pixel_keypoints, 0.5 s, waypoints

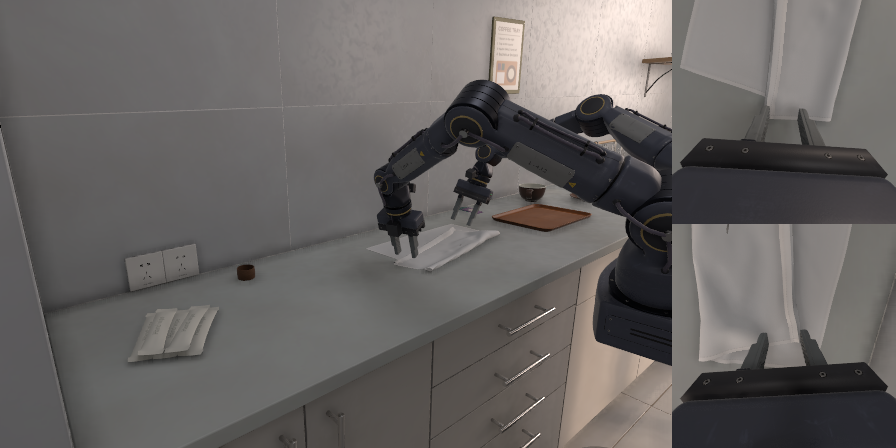R 414 -16 1443, -35 93 15, -79 -38 48, 44. L 186 71 1165, 23 83 52, 80 14 -59, 39. Base. Camera 430, -3 -96 -27

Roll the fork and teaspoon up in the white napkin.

R650441466660500464632492485 L583475512602547473565535506 B500499500
